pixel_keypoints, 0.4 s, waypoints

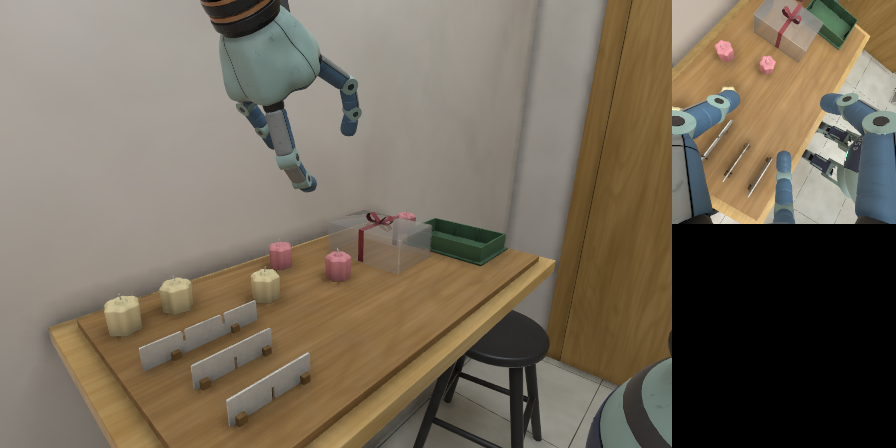R -30 -86 443, 28 57 77, 82 28 -50, 86, tips 0 -56 147, 42 24 147, -42 24 147. Base. Camera 1086, 0 -95 -30

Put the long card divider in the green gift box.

R398267599444407522464431509t500516500i483490500m517490500
